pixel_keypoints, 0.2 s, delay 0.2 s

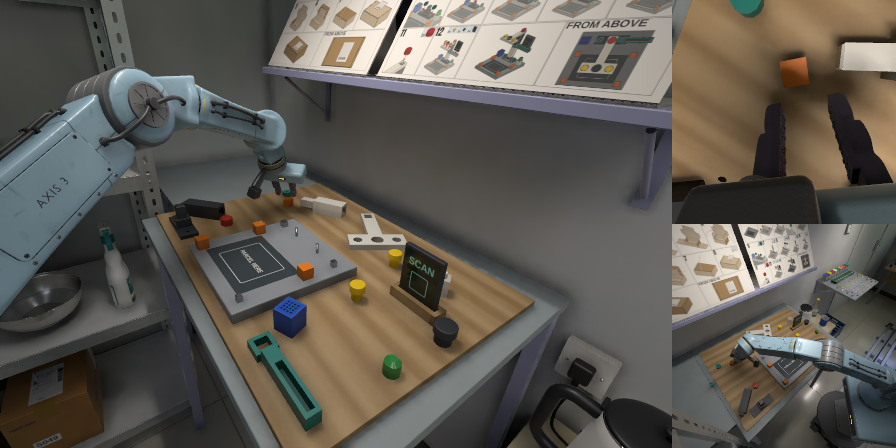R -149 -90 895, 6 60 80, 98 12 -16, 31. Camera 392, 5 -89 -44

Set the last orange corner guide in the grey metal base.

R434397510435445510453449509
